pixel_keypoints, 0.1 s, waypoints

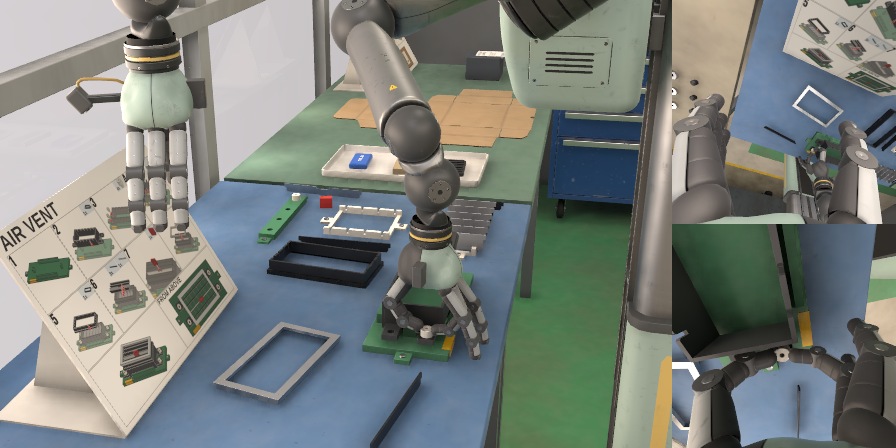R 135 160 1300, 2 92 38, 92 14 -37, 11, tips 0 -17 129, 23 77 145, 0 12 130, -23 77 145. L -194 -35 1019, 3 93 38, -6 -37 93, 126, tips 0 76 145, 23 -74 147, 0 -74 147, -23 -74 147. Base. Camera 679, -2 -92 -38

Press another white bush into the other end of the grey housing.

R591553501583662499596666503t500519487i500500500m500470476r500500500 L321301500338423500324488500 B500500500
